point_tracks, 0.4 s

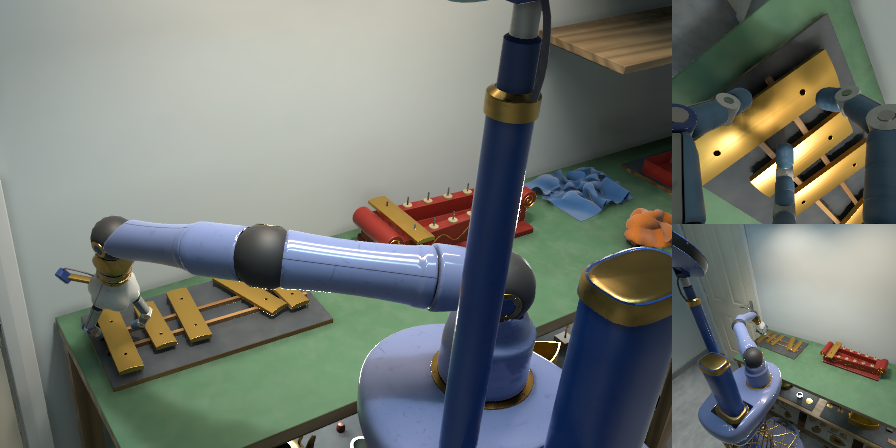R -420 181 1550, -20 63 75, 56 -55 61, 62, tips 0 -39 147, 34 19 147, -33 20 146. Base. Camera 1042, 4 -85 -52
0: (112.9, 282.4, 1.460)
1: (97.0, 332.6, 1.525)
2: (128.5, 305.6, 1.575)
3: (0.000, -0.039, 0.147)
4: (0.034, 0.019, 0.147)
5: (-0.033, 0.020, 0.146)
base: (0.000, 0.000, 0.000)

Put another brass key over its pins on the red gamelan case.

0: (114.2, 293.8, 1.474)
1: (98.4, 342.9, 1.540)
2: (129.9, 316.0, 1.590)
3: (0.000, -0.039, 0.146)
